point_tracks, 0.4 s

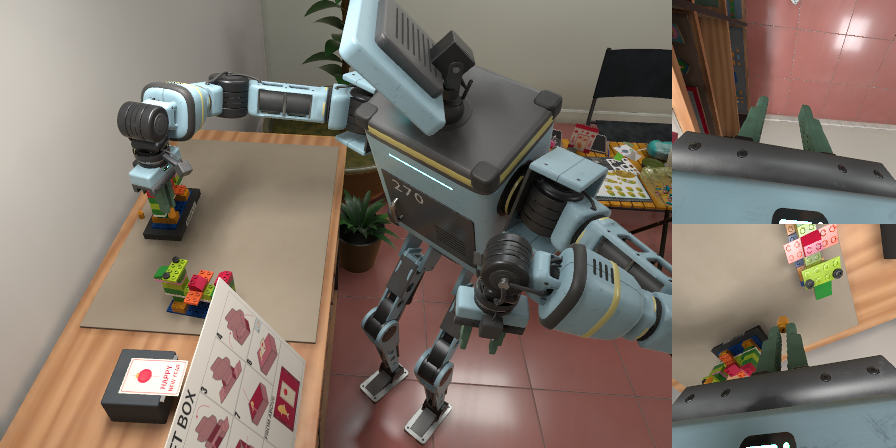R -366 -42 1092, -2 72 69, -32 65 -69, 9. L 253 212 893, -1 73 68, 98 14 -14, 40. Base. Camera 963, 1 -73 -68
0: (153.4, 158.8, 1.009)
1: (169.8, 199.7, 1.102)
2: (162.6, 207.9, 1.082)
10: (492.6, 300.0, 0.811)
11: (494.7, 345.6, 0.889)
12: (460.4, 339.6, 0.897)
base: (0.000, 0.000, 0.000)

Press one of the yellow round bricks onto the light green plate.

0: (160.3, 197.4, 0.995)
1: (177.3, 236.4, 1.086)
2: (167.5, 243.8, 1.069)
10: (492.7, 300.3, 0.811)
11: (494.5, 345.7, 0.889)
12: (460.5, 339.8, 0.897)
